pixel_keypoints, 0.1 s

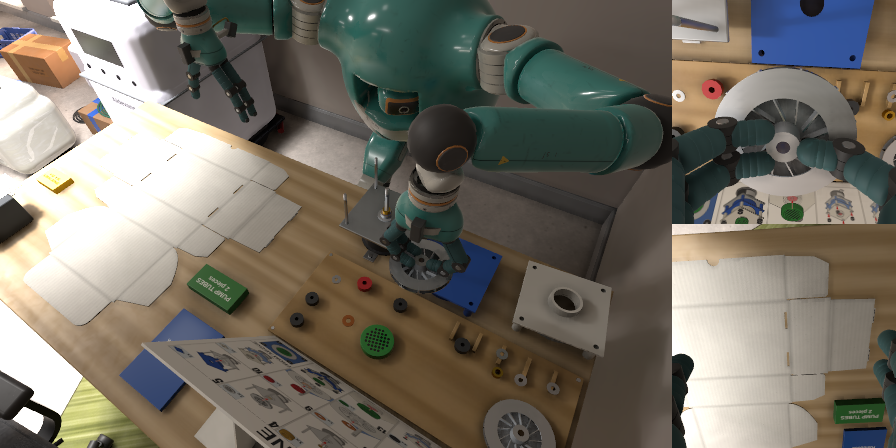R -232 -245 812, 7 64 76, 83 39 -40, 126, tips 0 -75 146, 12 74 147, -12 74 147. L 129 60 612, 7 65 76, 83 39 -40, 13, tips 0 17 129, 12 -14 131, -12 -13 131. Base. Camera 1406, -7 -64 -77

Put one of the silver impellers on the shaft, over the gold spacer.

L580429532580516533568508524t500494497i500506497m500506497 B500500500
